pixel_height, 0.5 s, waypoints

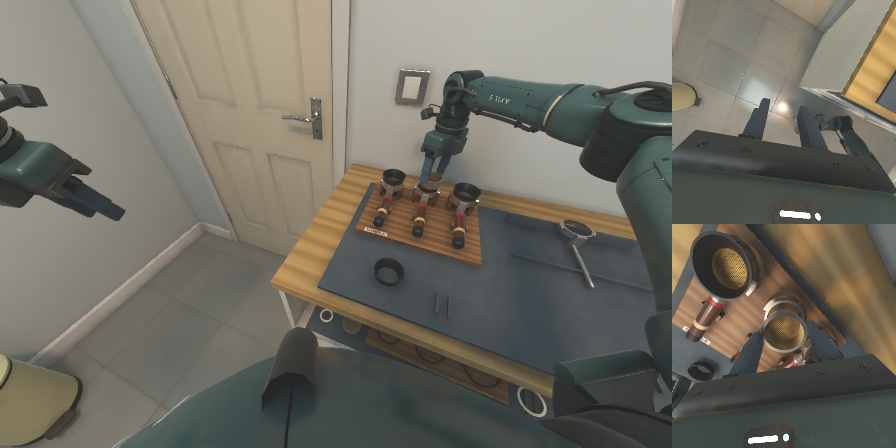R 267 333 537, -1 100 -1, 81 1 58, 61. L -372 231 267, 5 95 30, 99 0 -17, 39. Base. Camera 456, 0 70 72, 100 0 0

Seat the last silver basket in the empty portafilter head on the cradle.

R430177109500500500515 L099209226 B500500500
